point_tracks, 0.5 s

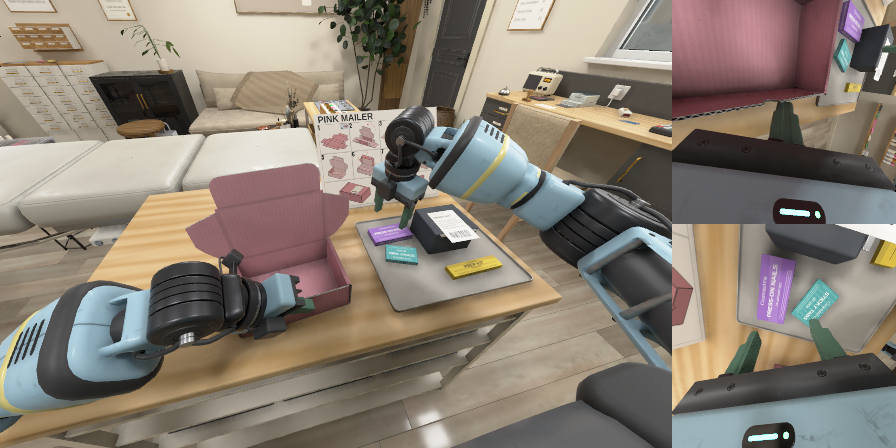R 134 -22 551, 1 69 73, 64 55 -53, 68. L -55 152 416, 54 31 79, 79 -52 -33, 0. Base. Head -14 41. Camera 456, 0 -76 -65
0: (399.0, 172.4, 0.464)
1: (376.3, 204.8, 0.575)
2: (404.1, 223.8, 0.528)
10: (251.7, 303.2, 0.322)
11: (309.2, 302.7, 0.413)
12: (301.3, 307.0, 0.420)
base: (0.000, 0.000, 0.000)
head: (-0.244, 0.708)

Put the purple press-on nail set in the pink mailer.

0: (412.6, 159.0, 0.508)
1: (393.9, 193.3, 0.619)
2: (410.9, 212.8, 0.553)
10: (251.8, 303.2, 0.322)
11: (309.3, 302.8, 0.413)
12: (301.3, 307.1, 0.420)
head: (-0.242, 0.707)
